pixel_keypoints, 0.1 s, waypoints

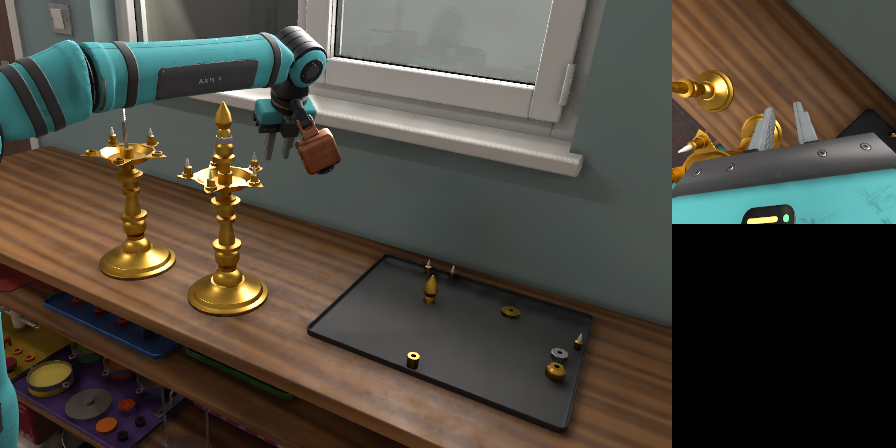R -121 -147 1142, -24 65 72, 90 -13 42, 27. Base. Camera 622, 6 -90 -42

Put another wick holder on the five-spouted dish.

R486368502469434511491433502 B500500500
